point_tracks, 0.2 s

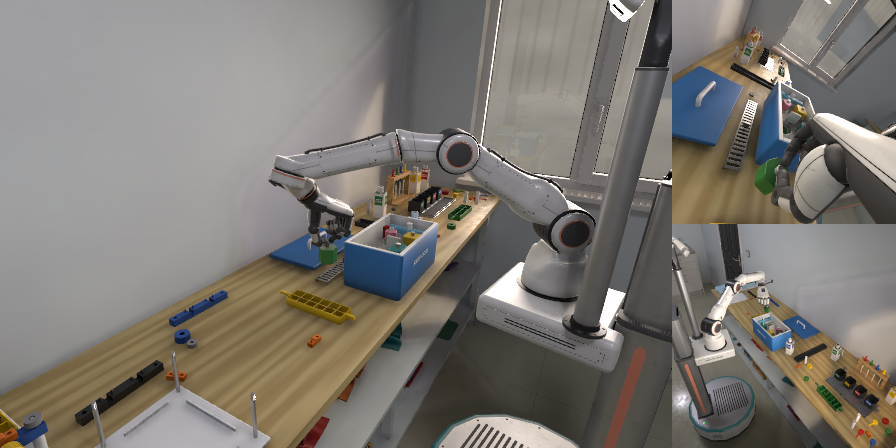R -20 63 1242, 2 92 39, 78 -26 56, 0, tips 25 52 155, 27 80 157, 10 63 93, -14 60 83, -31 58 75. Base. Camera 666, 2 -94 -35
0: (327.1, 206.5, 1.194)
1: (325.6, 245.0, 1.236)
2: (330.9, 243.0, 1.247)
3: (0.025, 0.052, 0.155)
4: (0.027, 0.080, 0.157)
5: (0.010, 0.063, 0.093)
6: (-0.014, 0.060, 0.083)
7: (-0.031, 0.058, 0.075)
base: (0.000, 0.000, 0.000)

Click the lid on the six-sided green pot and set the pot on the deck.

0: (335.6, 190.0, 1.194)
1: (334.3, 229.0, 1.236)
2: (339.4, 227.1, 1.248)
3: (0.026, 0.061, 0.150)
4: (0.027, 0.071, 0.152)
5: (0.010, 0.064, 0.091)
6: (-0.014, 0.061, 0.080)
7: (-0.030, 0.059, 0.073)
